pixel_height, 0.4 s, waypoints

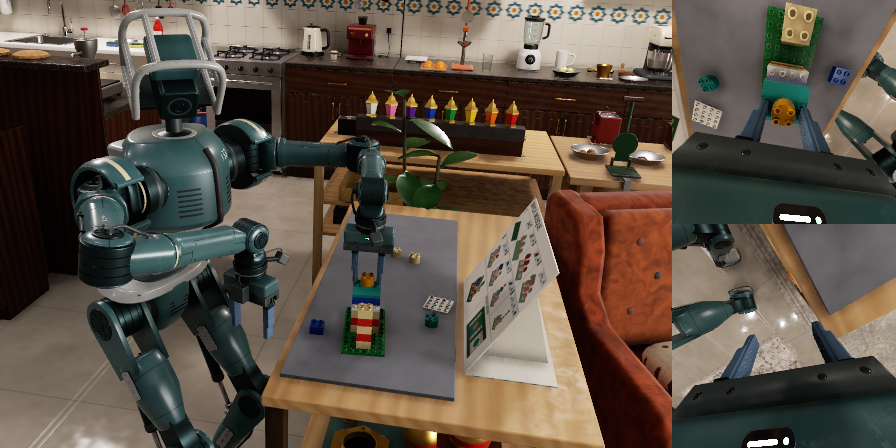R -154 725 1138, 1 100 0, 85 0 -53, 75. L 94 674 1277, 0 100 0, -99 0 14, 43. Base. Camera 811, 1 39 92, 100 -3 0

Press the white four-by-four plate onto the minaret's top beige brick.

R251325086500500500500 L368264168500500500500 B500499501
